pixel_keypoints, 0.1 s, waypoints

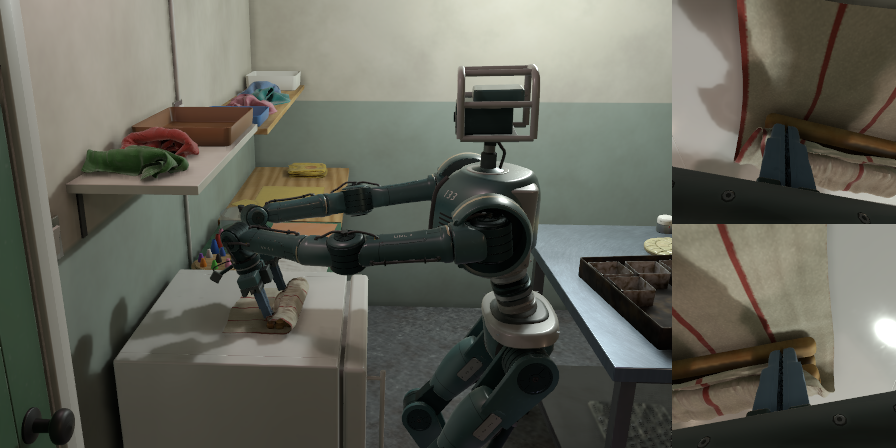R -152 168 1813, 32 91 27, 8 -31 95, 2. L -173 220 1648, 32 90 28, 9 -32 94, 2. Base. Camera 773, 0 -95 -32

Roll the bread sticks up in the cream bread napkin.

R429531501444593498445586504 L413567501431628498430632503 B500500500
